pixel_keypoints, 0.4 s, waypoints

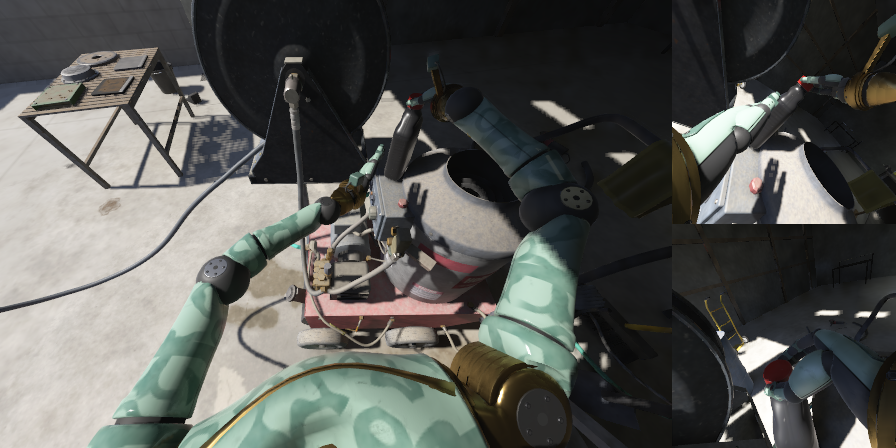R 200 -305 547, -51 -28 81, 81 -49 34, 32, tips 11 16 104, 15 61 105, 3 62 106. L 144 -119 514, 99 -6 12, 12 76 -63, 25, tips 47 -87 62, 22 -121 81, 3 -129 86. Head -14 54. Camera 1340, 0 -57 -82

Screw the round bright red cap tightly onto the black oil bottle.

R630295489576314496586307487t506537485i501475491m501484495 L510424498565433493559412502t501500500i500499499m500500500
